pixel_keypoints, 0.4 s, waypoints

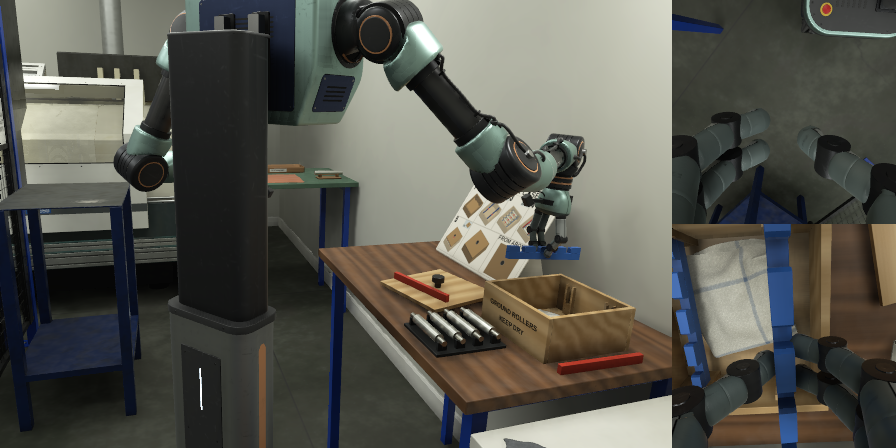R 489 61 1214, -10 97 22, -31 -24 92, 5, tips 0 -11 144, 12 11 146, -12 11 146. L -252 16 1496, -3 97 25, -54 19 -82, 18, tips 0 18 145, 12 -17 147, -12 -17 147. Base. Camera 525, 3 -97 -24

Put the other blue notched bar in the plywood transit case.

R713491500706566503700562498t500528484i500475486m500476487 L412446499407509497418504502t500500500i500500500m500500500 B500500500
